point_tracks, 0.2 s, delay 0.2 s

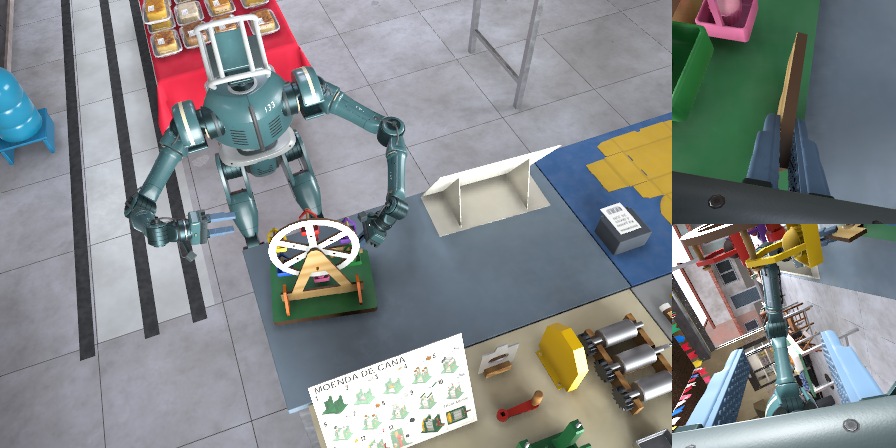R -315 -4 1685, 93 -15 35, -20 58 79, 60. L 63 77 1901, -62 61 50, -9 -69 72, 8. Base. Camera 1631, -9 -60 -79
0: (188.5, 228.1, 1.644)
1: (230.1, 213.8, 1.654)
2: (228.7, 229.5, 1.717)
10: (377.1, 224.1, 1.842)
11: (353.1, 242.8, 1.912)
12: (354.1, 248.8, 1.891)
base: (0.000, 0.000, 0.000)

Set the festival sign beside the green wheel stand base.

0: (188.5, 228.1, 1.644)
1: (230.0, 213.8, 1.654)
2: (228.6, 229.4, 1.717)
10: (378.0, 228.7, 1.835)
11: (353.7, 245.7, 1.908)
12: (354.5, 250.4, 1.895)
